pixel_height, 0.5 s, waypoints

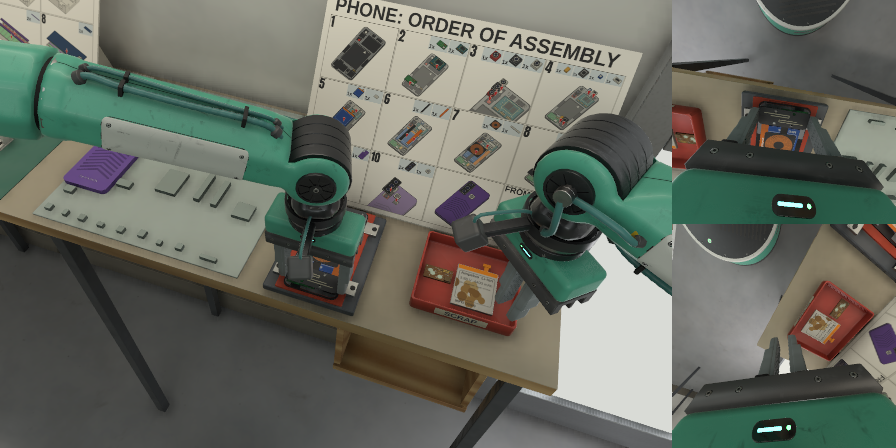R 222 485 300, 0 100 0, -37 0 93, 13. L -5 563 383, -1 100 0, -95 -1 32, 72. Camera 594, 3 77 64, 100 -5 0

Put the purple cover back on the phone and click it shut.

R512301110 L313273031500500499515
